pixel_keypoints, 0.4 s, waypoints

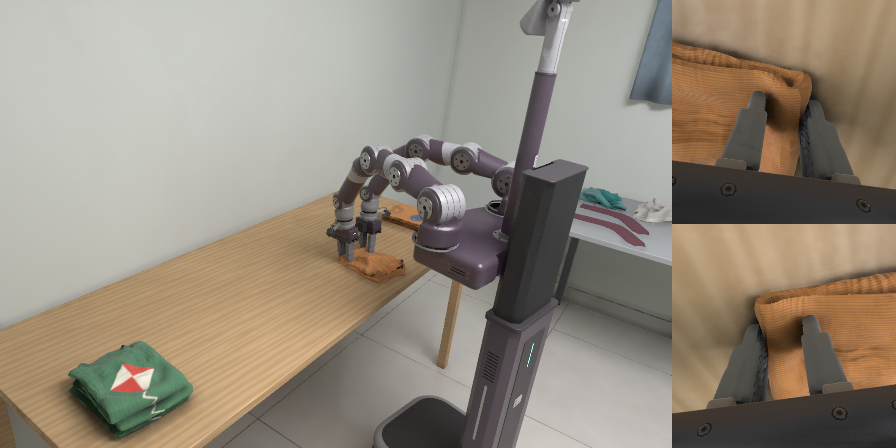R 120 96 2017, -4 95 30, 70 24 -68, 31. L 38 123 1944, 5 93 37, -69 -24 68, 30. Base. Camera 920, 7 -91 -41

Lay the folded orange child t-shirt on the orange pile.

R532492499527535496534539500 L509505499506548496514551500 B500500500
